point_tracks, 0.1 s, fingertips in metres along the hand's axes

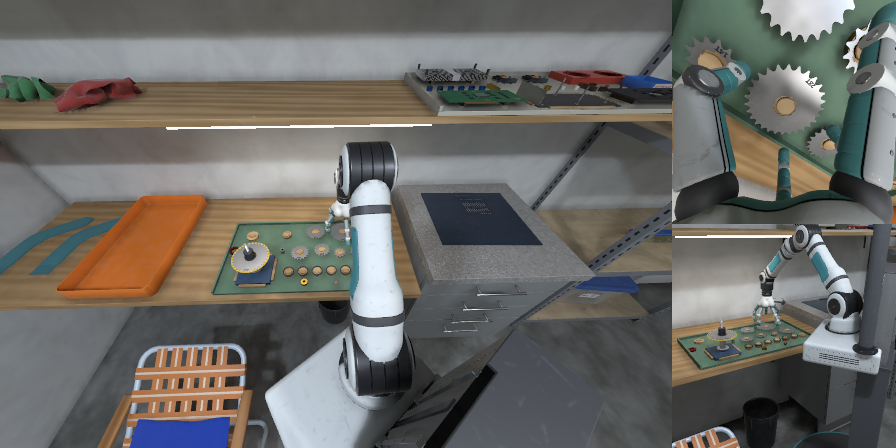R 32 8 1004, 0 71 71, -99 -11 11, 122, tips 0 -69 147, 110 -35 132, 40 56 147, -41 56 147, -110 -36 132. Base. Camera 781, 0 -70 -71
0: (343.0, 204.2, 0.919)
1: (358.1, 226.6, 0.996)
2: (326.6, 222.9, 1.012)
3 thumb: (0.000, -0.069, 0.147)
4 index: (0.110, -0.035, 0.132)
5 middle: (0.040, 0.056, 0.147)
6 ring: (-0.041, 0.056, 0.147)
7 little: (-0.110, -0.036, 0.132)
base: (0.000, 0.000, 0.000)

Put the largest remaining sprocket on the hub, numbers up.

0: (343.1, 205.0, 0.922)
1: (358.2, 227.0, 1.000)
2: (326.7, 223.8, 1.014)
3 thumb: (0.000, -0.070, 0.147)
4 index: (0.114, -0.037, 0.128)
5 middle: (0.040, 0.056, 0.146)
6 ring: (-0.041, 0.056, 0.146)
7 little: (-0.114, -0.037, 0.128)
